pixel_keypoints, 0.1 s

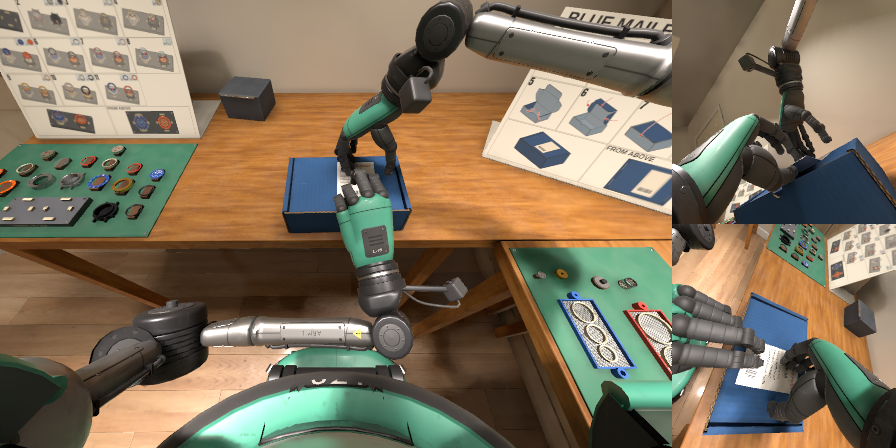R 62 -107 433, 21 60 77, -93 -13 35, 60, tips 15 9 124, 22 85 126, 4 84 126, -13 85 122, -27 87 110. L 43 -58 389, -19 -57 80, 9 80 59, 25, tips 15 -25 125, 24 -65 125, 6 -65 125, -10 -41 66, -21 -39 59. Base. Head 0 48. Camera 1272, 0 -56 -83

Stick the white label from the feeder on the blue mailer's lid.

R523328514554420506510418512t500500500i500507499m499503500r500500500l500500500 L554531456528477465527446471t500499499i500501500m500500500r500501500l500500500 B500500500
